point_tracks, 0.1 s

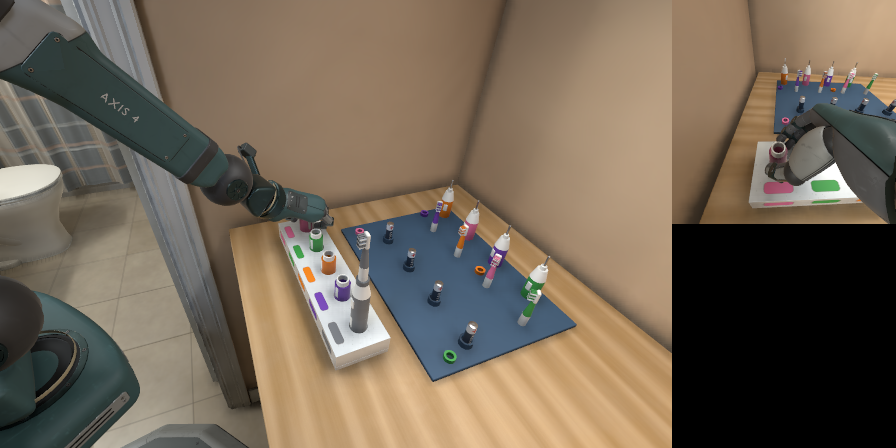R -63 -11 700, -7 29 95, 100 8 5, 34, tips 15 22 124, 22 71 125, 4 71 126. Base. Camera 485, 2 -79 -61
0: (304.1, 197.1, 0.586)
1: (292.0, 216.9, 0.699)
2: (317.7, 218.9, 0.702)
3: (0.015, 0.022, 0.124)
4: (0.022, 0.071, 0.125)
5: (0.004, 0.071, 0.126)
base: (0.000, 0.000, 0.000)

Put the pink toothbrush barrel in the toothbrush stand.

0: (306.7, 194.0, 0.589)
1: (292.6, 217.2, 0.699)
2: (318.1, 218.7, 0.703)
3: (0.016, 0.022, 0.124)
4: (0.022, 0.071, 0.126)
